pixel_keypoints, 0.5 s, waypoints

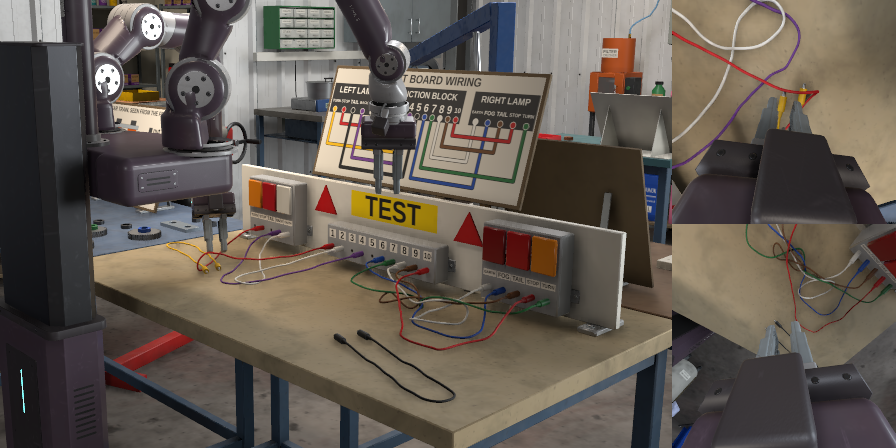R 93 -69 1574, 0 94 35, 100 1 -3, 21. L -272 52 1997, 11 98 -19, -96 6 -28, 21. Base. Camera 530, 0 -98 -21

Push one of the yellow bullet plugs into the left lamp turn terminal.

R551344500539441500561441500 L378479506373555507391554506 B500500500
